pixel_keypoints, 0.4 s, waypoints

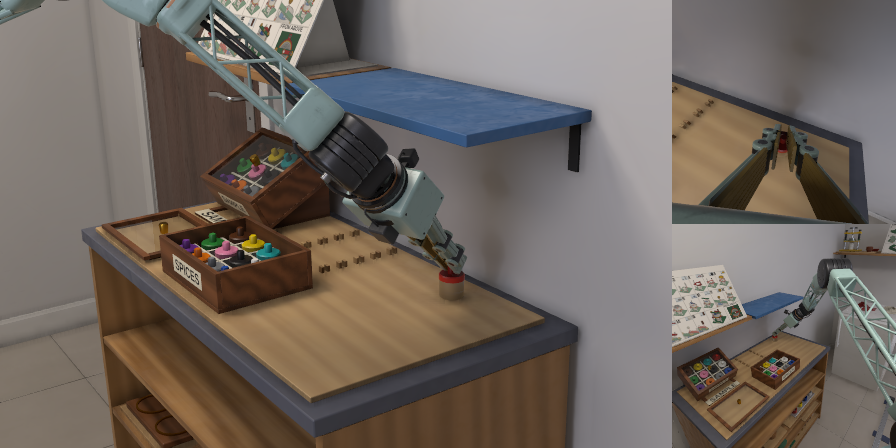R 190 57 1587, 51 47 72, 74 20 -65, 12. Base. Camera 1480, -4 -94 -33

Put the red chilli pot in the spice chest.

R517451481526500489537500498 B500500500
